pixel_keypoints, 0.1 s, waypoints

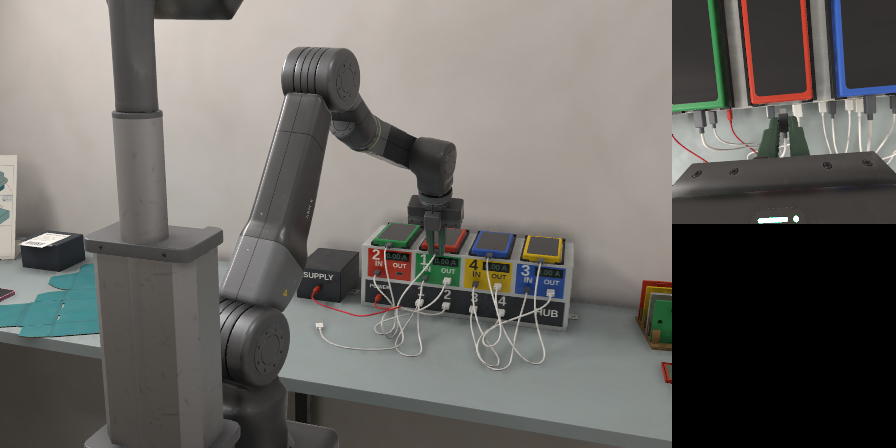R 217 53 1581, 10 82 57, 95 9 -29, 11. Base. Camera 641, 1 -96 -27

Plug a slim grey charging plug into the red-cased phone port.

R598465503594533501603535504 B501500500
